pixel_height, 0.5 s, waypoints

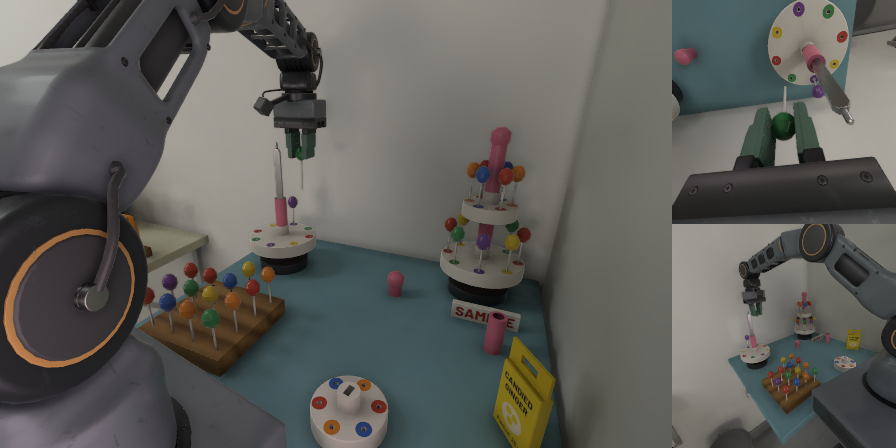R -74 119 733, 0 100 -1, -91 0 41, 22. Base. Camera 385, 0 36 93, 100 1 0

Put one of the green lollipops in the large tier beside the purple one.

R306184184501505499494 B500500500
